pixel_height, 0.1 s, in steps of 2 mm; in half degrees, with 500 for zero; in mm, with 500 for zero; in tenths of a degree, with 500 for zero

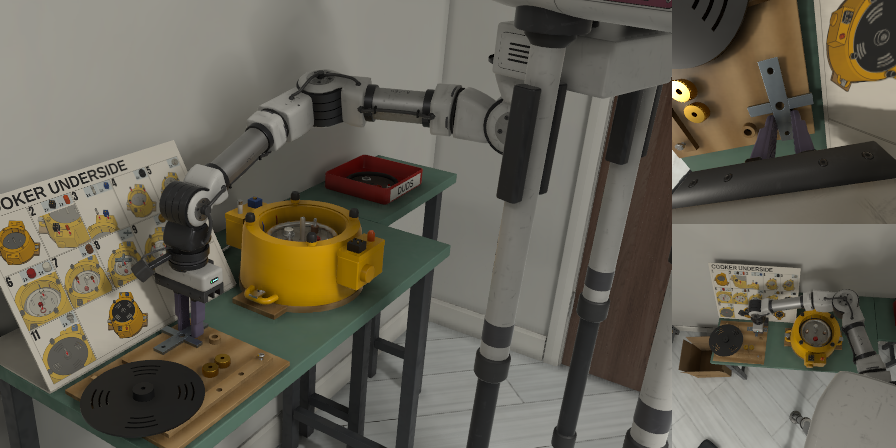R -220 666 1051, -1 100 -1, -83 0 55, 21. Base. Camera 1447, 2 41 91, 100 -4 0

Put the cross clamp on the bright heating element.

R189312404500500500479 B500500500
